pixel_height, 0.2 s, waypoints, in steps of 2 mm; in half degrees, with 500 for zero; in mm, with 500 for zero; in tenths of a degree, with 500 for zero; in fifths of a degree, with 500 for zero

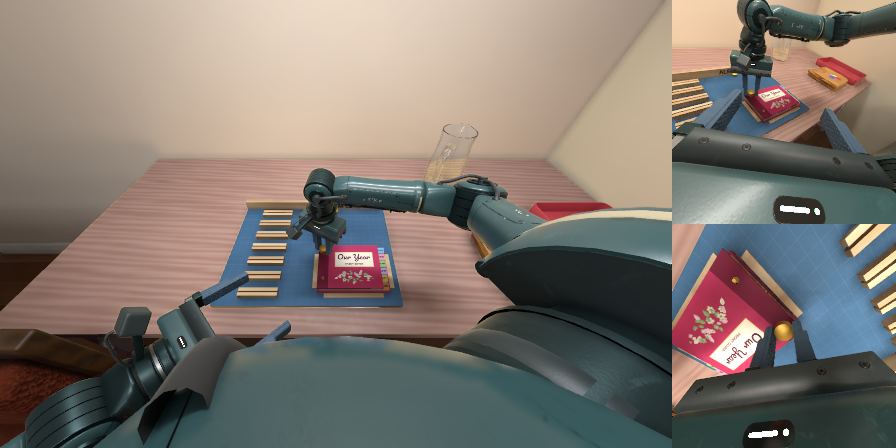R -34 496 381, -1 100 0, -86 -1 50, 24. L -122 349 156, 68 20 70, 72 -1 -70, 110. Base. Head -27 46. Camera 1332, 0 72 69, 100 0 0

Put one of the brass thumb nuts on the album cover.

R323247416500500500497 B500500500 E501500
